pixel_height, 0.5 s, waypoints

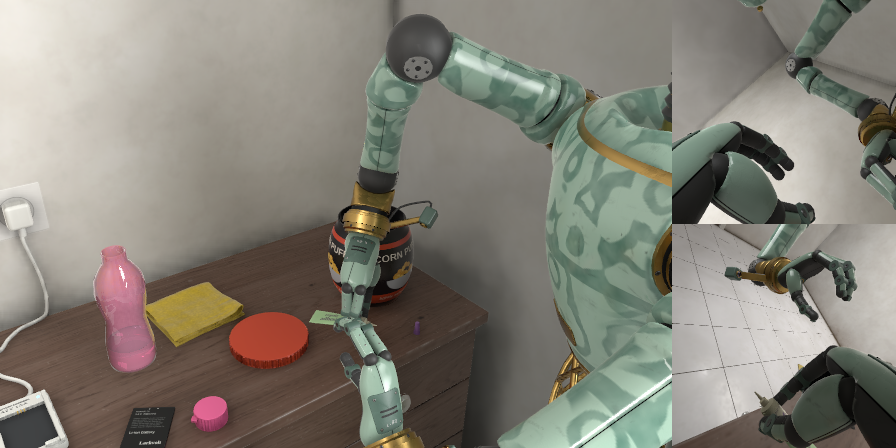R 32 505 693, 0 100 0, -38 0 -92, 5, tips 13 26 105, 13 51 105, 6 37 55. L 13 446 565, -47 0 88, 1 100 0, 34, tips 12 -16 104, 18 -62 105, 4 -63 105. Camera 599, 0 46 89, 100 0 0

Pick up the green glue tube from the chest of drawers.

R344301131500437500495t501507498i501494498m500500501 L347343154500500500501t500500500i500500501m500500500
